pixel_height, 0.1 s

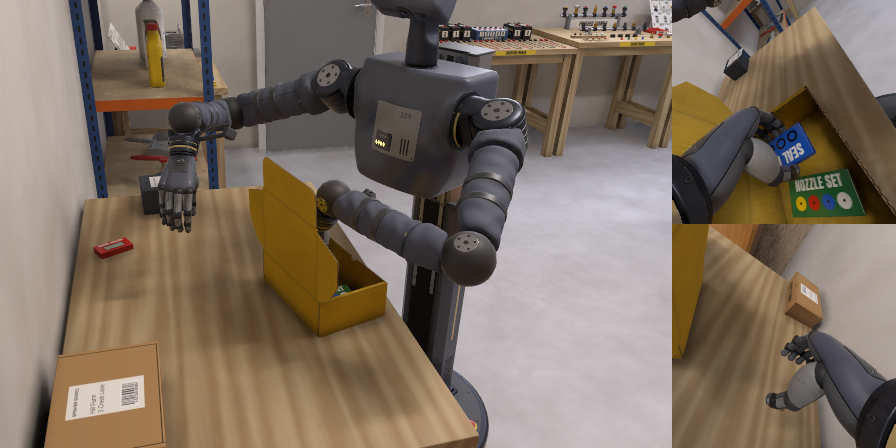R -304 610 1234, 0 100 0, 2 0 -100, 65, tips 15 7 125, 21 87 126, 4 87 126, -13 87 122, -28 89 109. L -29 701 1226, 1 100 0, 55 -1 -83, 51, tips 15 -15 124, 21 -81 125, 4 -81 125, -13 -81 121, -27 -77 109. Base. Camera 778, 2 45 90, 100 -4 0

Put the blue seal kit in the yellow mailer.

R188217168500500500501t500500500i500501500m500501500r500500500l500500500 L312273039500500501485t500486498i500509499m500506499r500502500l500500500 B500500500
